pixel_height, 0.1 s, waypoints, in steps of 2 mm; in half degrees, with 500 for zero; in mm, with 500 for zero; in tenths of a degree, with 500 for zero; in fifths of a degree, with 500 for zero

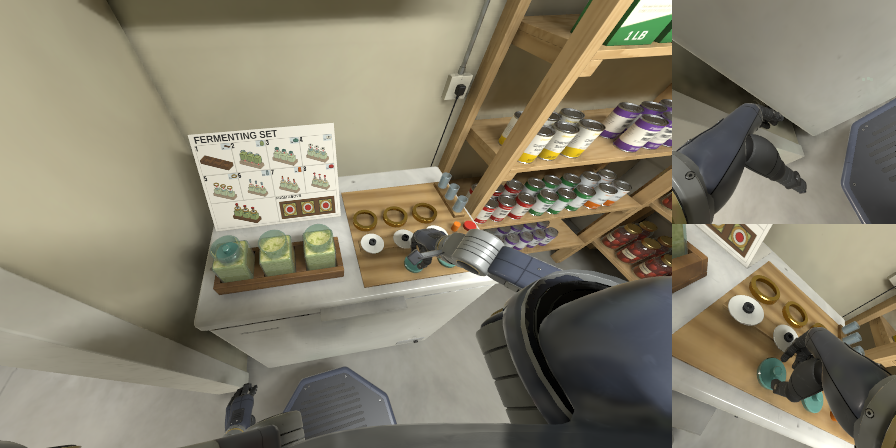R 230 584 340, 0 100 0, -16 0 99, 19, tips 15 23 125, 15 70 125, 7 44 74, -10 40 66, -21 39 60. L -265 962 2, 0 100 0, 24 0 -97, 96, tips 15 12 123, 21 -106 124, 4 -106 125, -13 -107 122, -28 -104 102. Base. Head -14 52. Camera 1483, 0 78 62, 100 0 0

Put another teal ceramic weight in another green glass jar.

R415259443500500501499t500500500i500500500m500500500r500500500l500500500 L253408260500499499500 B500500500 E505496
